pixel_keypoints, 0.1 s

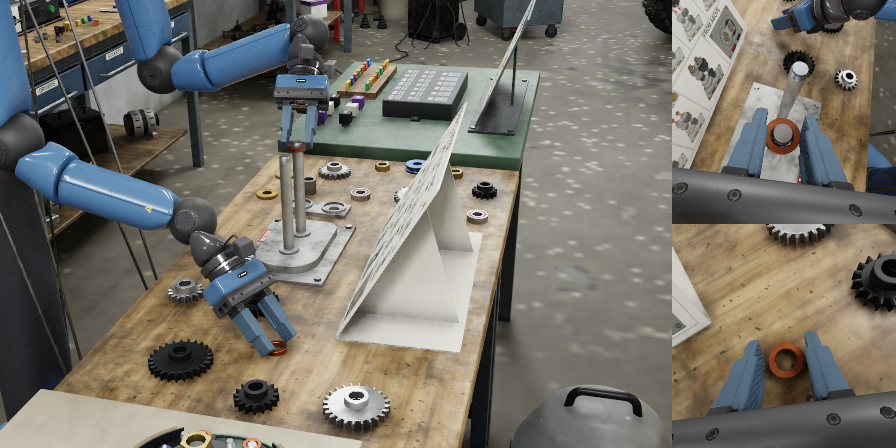R -91 175 1311, 58 80 -13, -62 34 -70, 40. L -70 -151 1554, -9 93 -36, -99 -4 13, 32. Base. Camera 734, -2 -90 -43

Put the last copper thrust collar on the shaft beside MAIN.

R395574500445664491433675509 L467300504455387503467387506 B500500500
